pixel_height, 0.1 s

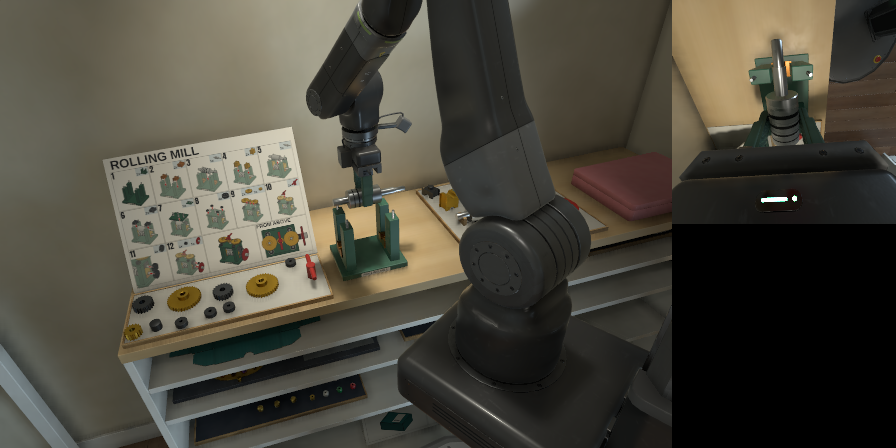R 18 459 793, 0 100 0, 25 0 -97, 39. Camera 629, -5 55 83, 100 9 0

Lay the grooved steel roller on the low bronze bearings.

R363193172500500500461
